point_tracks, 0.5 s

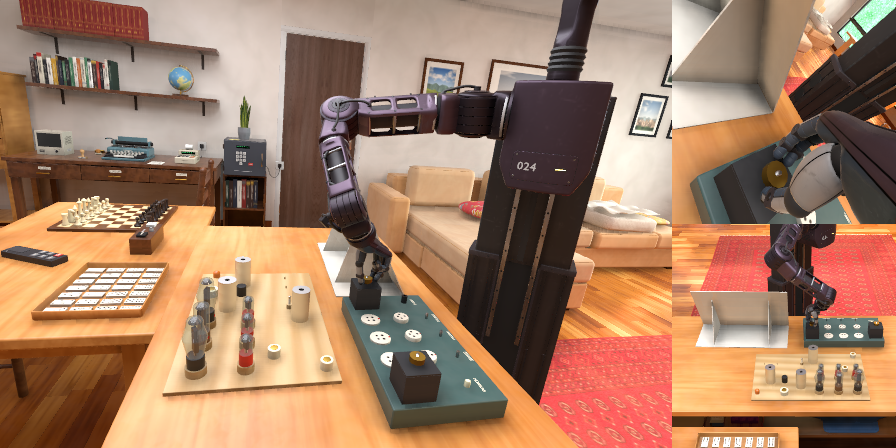R 75 124 843, -8 96 27, 75 -12 65, 29, tips 12 18 104, 20 60 105, 5 60 105, -8 33 55, -18 32 49. Base. Camera 1259, 8 -96 -28
0: (373.1, 227.1, 0.811)
1: (359.8, 279.0, 0.827)
2: (374.7, 274.4, 0.859)
3: (0.012, 0.018, 0.104)
4: (0.020, 0.060, 0.105)
5: (0.005, 0.060, 0.105)
6: (-0.008, 0.033, 0.055)
7: (-0.018, 0.032, 0.049)
base: (0.000, 0.000, 0.000)

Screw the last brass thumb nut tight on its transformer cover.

0: (372.9, 227.0, 0.810)
1: (367.8, 280.1, 0.824)
2: (366.9, 273.0, 0.862)
3: (0.012, 0.022, 0.104)
4: (0.020, 0.056, 0.105)
5: (0.005, 0.054, 0.105)
